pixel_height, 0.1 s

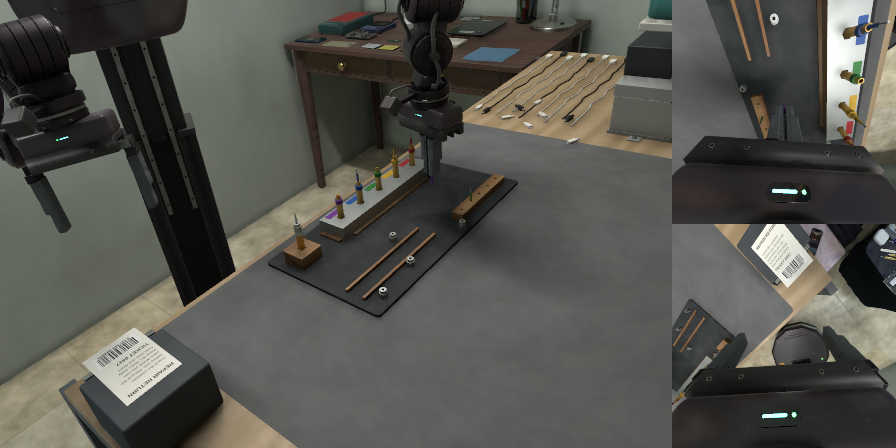R -348 319 594, 12 99 -13, -98 10 -15, 110. L 115 444 845, 0 100 0, -56 0 83, 2. Base. Camera 539, -7 54 84, 99 13 0

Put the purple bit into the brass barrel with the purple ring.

R105209221 L403166107500513501498 B500500500
